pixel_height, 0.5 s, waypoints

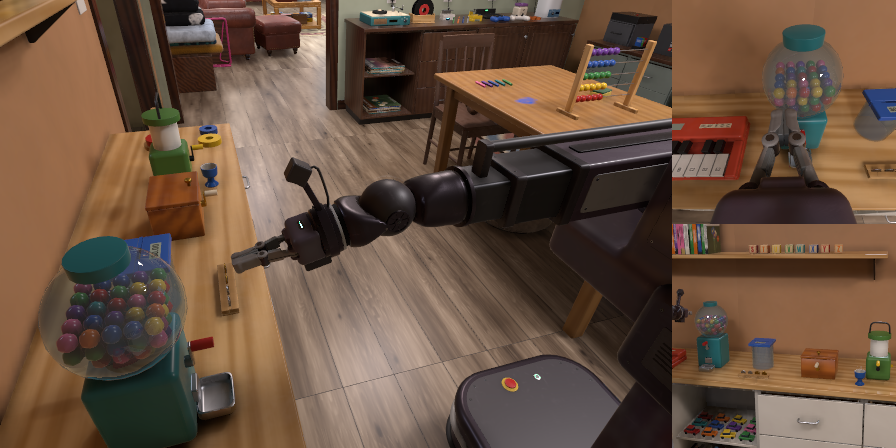R -112 331 399, -93 22 -30, -30 1 95, 0. Camera 638, 1 57 83, 100 -1 0

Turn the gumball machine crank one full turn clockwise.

R251330181500500502500
